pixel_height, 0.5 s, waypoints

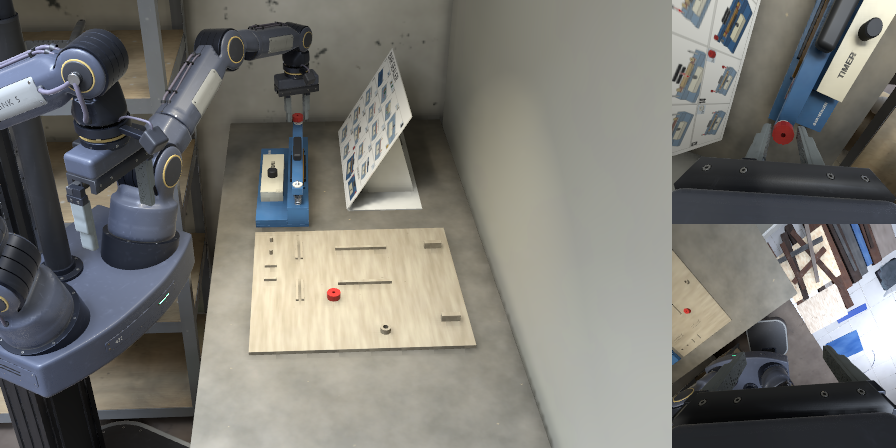R -292 617 919, 0 100 0, -45 0 -89, 110. L -101 1003 1993, 0 100 0, -94 0 -35, 36. Base. Camera 1138, 0 56 83, 100 0 0

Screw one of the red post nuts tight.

R118217520500500500500 L297114136500367500500 B500500500
